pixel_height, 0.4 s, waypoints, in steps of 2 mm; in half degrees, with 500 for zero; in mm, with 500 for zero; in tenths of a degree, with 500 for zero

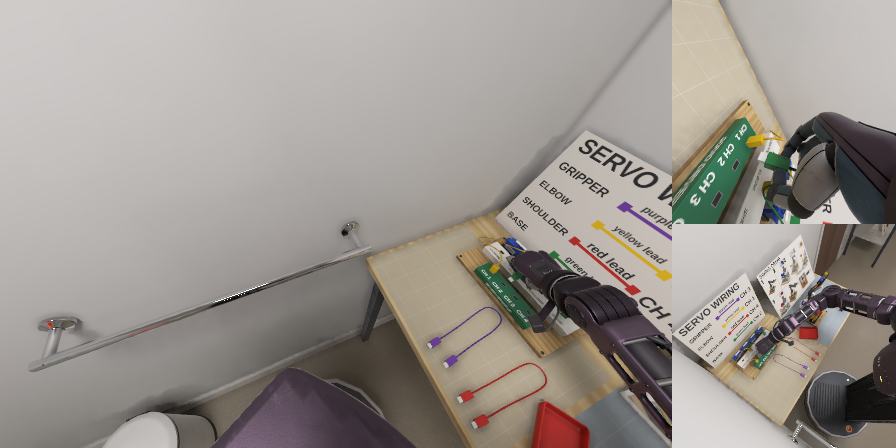R 427 522 273, 39 87 29, -34 -15 93, 4, tips 15 26 90, 16 48 92, 5 38 52, -9 36 47, -18 35 42. Base. Camera 1431, 0 78 63, 100 0 0

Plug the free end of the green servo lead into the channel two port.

R516275442508501488496t501506496i501492496m500499501r500500500l501499501
